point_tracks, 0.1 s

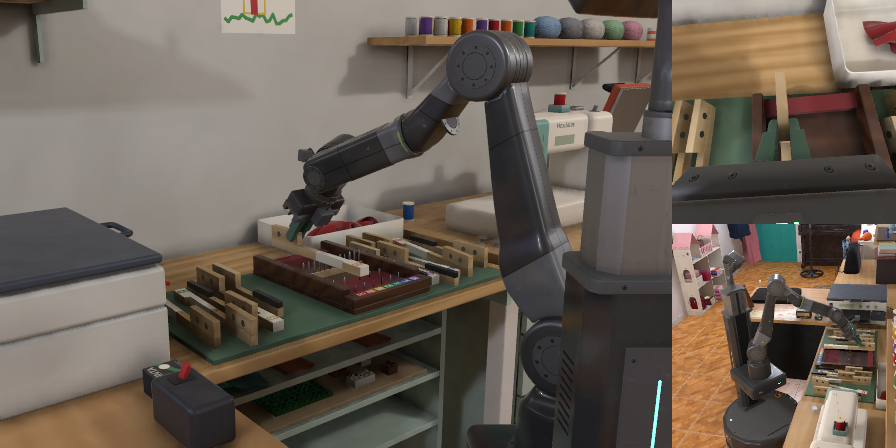R -82 21 1452, -42 64 65, 76 -15 64, 12. Base. Camera 469, 0 -97 -24
0: (318.4, 194.3, 1.374)
1: (288.8, 234.3, 1.441)
2: (301.2, 231.8, 1.462)
base: (0.000, 0.000, 0.000)

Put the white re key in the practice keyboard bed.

0: (318.4, 196.3, 1.374)
1: (291.3, 235.7, 1.446)
2: (299.0, 234.1, 1.458)
